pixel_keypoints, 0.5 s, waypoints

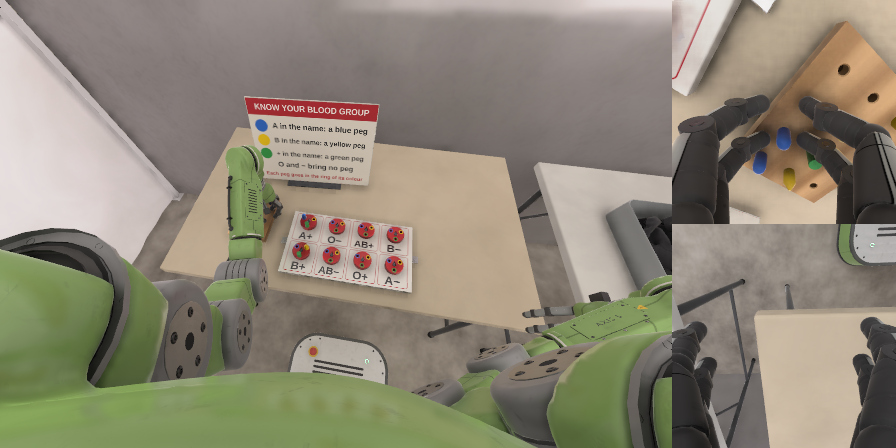R 558 256 612, 0 50 87, -99 -14 8, 126, tips 18 -74 147, 18 74 147, -18 74 147, -18 -74 147. L -238 -36 862, 0 50 87, -90 38 -22, 24, tips 18 20 147, 18 -20 147, -18 -20 146, -18 20 147. Base. Camera 767, 0 -50 -87

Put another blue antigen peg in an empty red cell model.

L422452500427486502435481498t500490500i500509500m500509500r500491500 B500500500
